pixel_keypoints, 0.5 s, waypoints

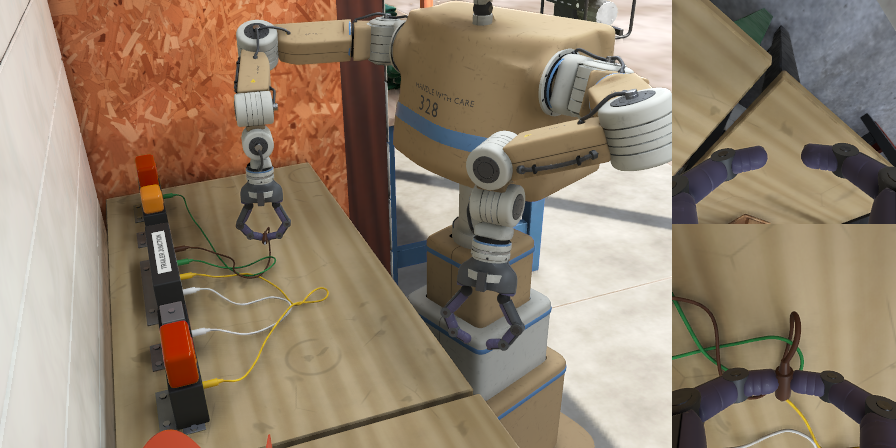R -160 38 1564, 3 90 42, 100 -4 3, 6, tips 0 -12 129, 0 11 130. L 227 197 1106, -8 97 22, 88 17 -44, 24, tips 0 21 130, 0 -20 130. Base. Camera 1631, -6 -88 -48

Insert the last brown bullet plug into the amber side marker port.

R399430552393498553400502548t500514490i500477483 L649575500651685501627676499t500499500i500500500 B500500500
